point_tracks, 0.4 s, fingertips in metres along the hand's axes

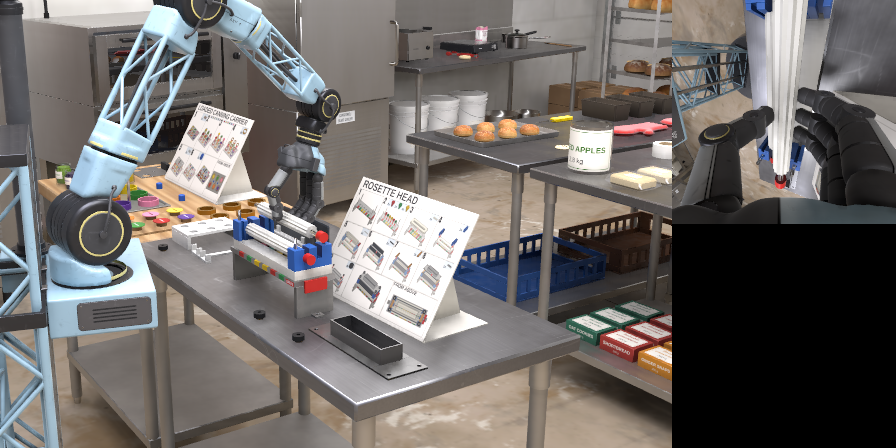R -117 -23 2301, -27 96 10, 80 16 58, 25, tips 0 -25 176, 30 24 178, 0 24 178, -30 24 178. Base. Camera 841, 0 -96 -29
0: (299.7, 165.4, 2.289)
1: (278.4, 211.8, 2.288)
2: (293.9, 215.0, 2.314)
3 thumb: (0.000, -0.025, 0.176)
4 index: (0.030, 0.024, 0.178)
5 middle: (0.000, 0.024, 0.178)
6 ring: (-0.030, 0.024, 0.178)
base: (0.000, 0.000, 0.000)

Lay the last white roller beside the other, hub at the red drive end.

0: (299.0, 168.6, 2.293)
1: (280.7, 215.6, 2.295)
2: (291.1, 217.7, 2.313)
3 thumb: (0.000, 0.001, 0.164)
4 index: (0.030, 0.009, 0.173)
5 middle: (0.000, 0.007, 0.173)
6 ring: (-0.030, 0.009, 0.173)
